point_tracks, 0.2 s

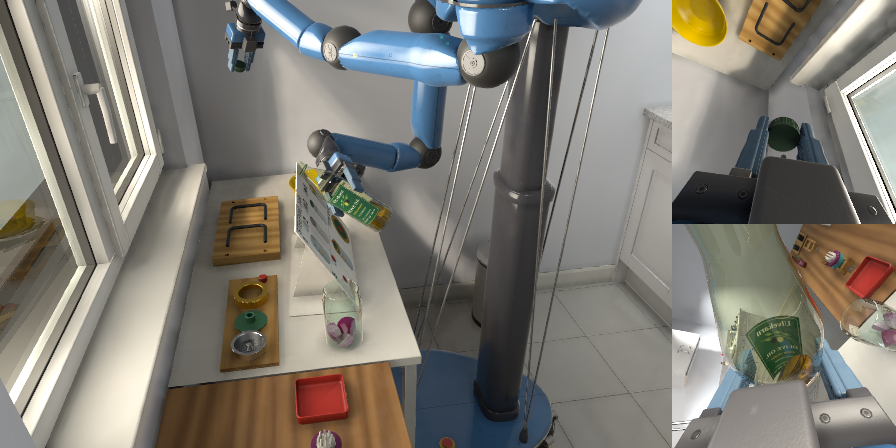R 27 -58 1275, 30 69 -66, -55 69 47, 71. L -275 -452 1522, -30 60 74, -86 17 -49, 35. Base. Camera 925, -6 -86 -50
0: (331.5, 167.2, 1.354)
1: (357.2, 184.8, 1.254)
2: (335.7, 211.9, 1.297)
10: (245.8, 27.6, 1.433)
11: (229.0, 64.5, 1.509)
12: (247.4, 63.9, 1.536)
base: (0.000, 0.000, 0.000)

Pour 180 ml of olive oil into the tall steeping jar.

0: (341.3, 186.5, 1.351)
1: (369.6, 202.9, 1.251)
2: (352.2, 230.3, 1.292)
10: (245.7, 27.6, 1.433)
11: (230.6, 64.5, 1.511)
12: (245.8, 64.0, 1.533)
